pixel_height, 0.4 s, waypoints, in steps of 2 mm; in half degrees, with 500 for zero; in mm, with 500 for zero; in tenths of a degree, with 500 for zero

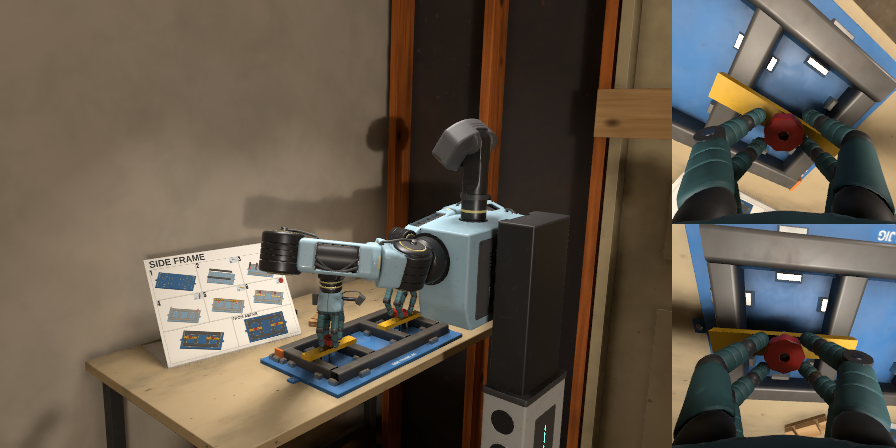R 199 602 1725, 0 100 -1, -62 -1 -78, 31, tips 20 -23 129, 19 24 131, -19 24 131, -19 -24 130. L -9 603 1503, 1 100 0, -19 0 -98, 37, tips 19 26 131, 19 -27 131, -19 -27 131, -19 27 131. Base. Camera 1531, 0 19 98, 100 -1 0

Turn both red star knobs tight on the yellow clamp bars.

R399310464500432501505t499497502i500501500m500502500r500497501 L330337464500427500499t500500500i500500500m500500500r500500500 B500500500
